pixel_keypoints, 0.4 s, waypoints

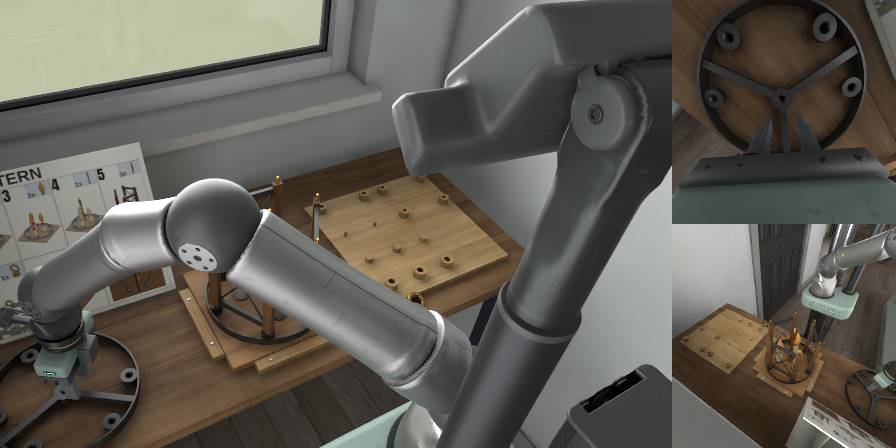R -428 261 1010, -10 74 67, 6 -67 74, 34. Camera 1719, 10 -74 -67

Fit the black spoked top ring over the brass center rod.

R232686524241769523253729522
